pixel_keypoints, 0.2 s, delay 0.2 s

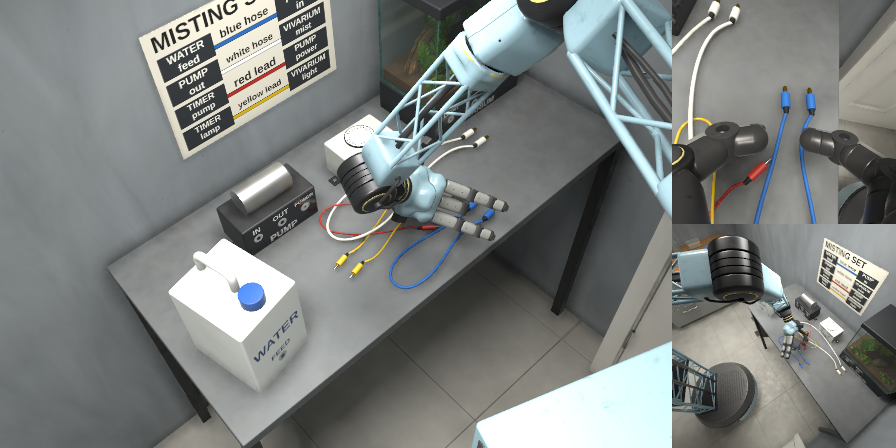R 224 -57 1327, 62 5 78, 70 42 -58, 27, tips 0 -26 158, 30 122 159, 0 24 160, -30 122 159. Camera 1106, -8 -63 -78

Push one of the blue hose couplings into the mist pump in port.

R588448512609449511629465508t500500500i500503497m500500500r500503497
